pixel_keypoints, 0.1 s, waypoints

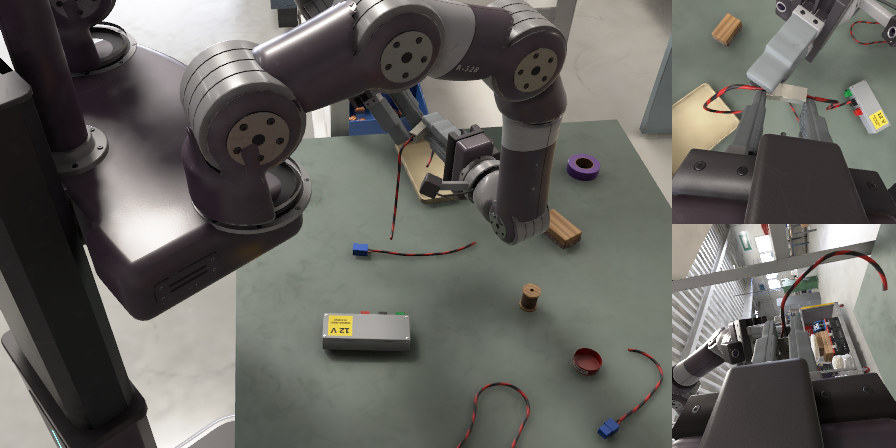R 150 -149 1150, -44 -62 65, 1 72 70, 15. L 112 -149 1152, 58 79 18, -59 57 -57, 38. Base. Camera 908, -1 -72 -69

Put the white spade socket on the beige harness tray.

R638422499595345501593366496 L527258501568359511575349492 B499501499
